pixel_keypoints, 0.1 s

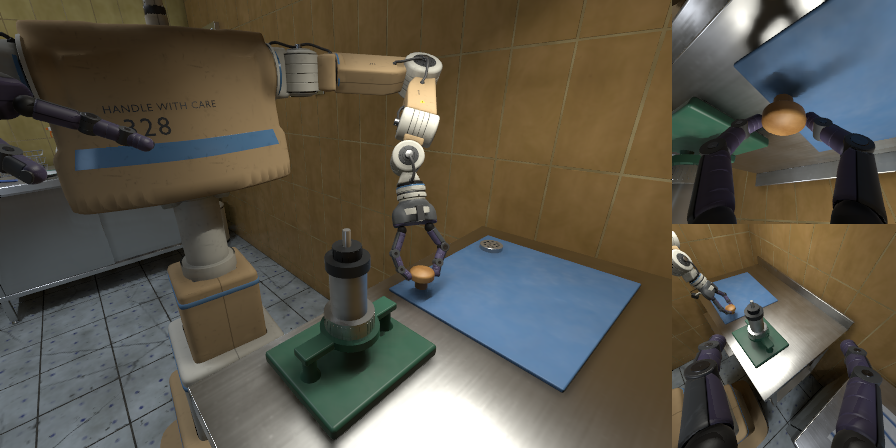R -230 -68 306, 89 43 16, -2 37 -93, 126, tips 0 -74 146, 0 74 147. L 176 97 660, 12 99 -7, 98 -11 14, 42, tips 0 30 146, 0 -29 146. Base. Camera 414, -4 -92 -38

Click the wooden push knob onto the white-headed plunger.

L571458446590546445567551448t500489497i500517495 B500500500
